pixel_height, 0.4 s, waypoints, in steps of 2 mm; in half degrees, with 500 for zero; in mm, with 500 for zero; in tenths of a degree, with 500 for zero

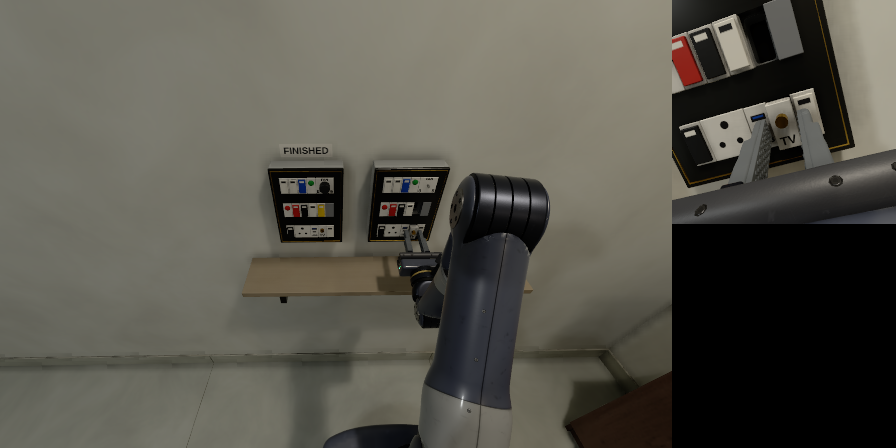R 220 503 555, -1 -17 98, 100 0 1, 27. Base. Camera 1459, 0 64 77, 100 0 0

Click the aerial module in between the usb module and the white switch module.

R413238475482499500501 B500500500
